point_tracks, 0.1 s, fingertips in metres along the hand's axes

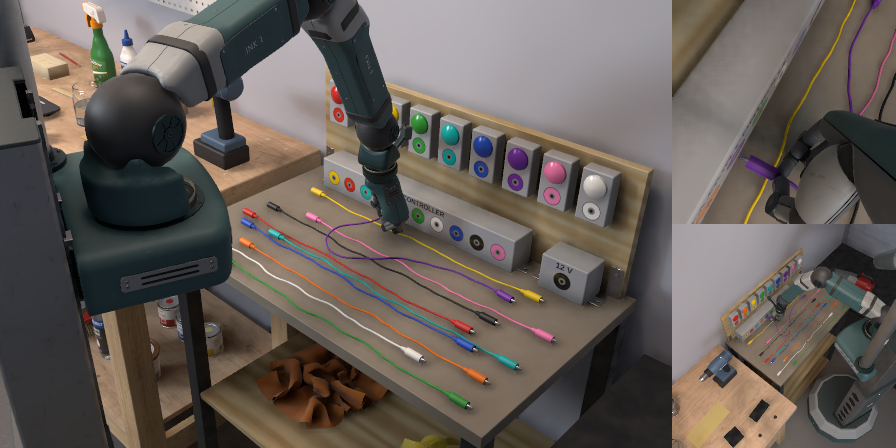R 91 -10 1537, -24 34 91, 47 86 -19, 0, tips 17 37 107, 19 53 108, 6 45 63. Base. Camera 1656, -1 -86 -51
0: (398.9, 196.4, 1.428)
1: (377.9, 214.0, 1.539)
2: (382.7, 222.5, 1.535)
3 thumb: (0.017, 0.037, 0.107)
4 index: (0.019, 0.053, 0.108)
5 middle: (0.006, 0.045, 0.063)
base: (0.000, 0.000, 0.000)

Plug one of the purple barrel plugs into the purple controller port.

0: (400.5, 195.6, 1.431)
1: (379.3, 213.2, 1.542)
2: (384.2, 221.9, 1.538)
3 thumb: (0.018, 0.042, 0.104)
4 index: (0.020, 0.048, 0.106)
